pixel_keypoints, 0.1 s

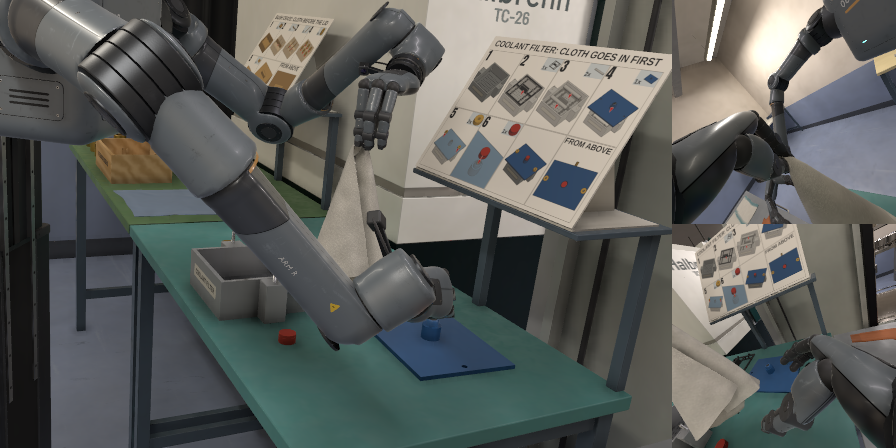R 91 98 1016, -38 22 90, 92 -1 39, 76, tips 17 0 124, 28 93 125, 6 93 125, -17 93 121. L 44 -131 1093, -25 96 -13, 31 21 93, 0, tips 14 -43 123, 24 -49 125, 6 -51 126, -13 -48 121. Base. Camera 1366, 10 -96 -28

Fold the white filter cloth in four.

R604581500531603499592598501t500500500i500500500m500500500r500500500 L541264503528376502527369497t509465482i498522489m500513493r500500500 B500500500
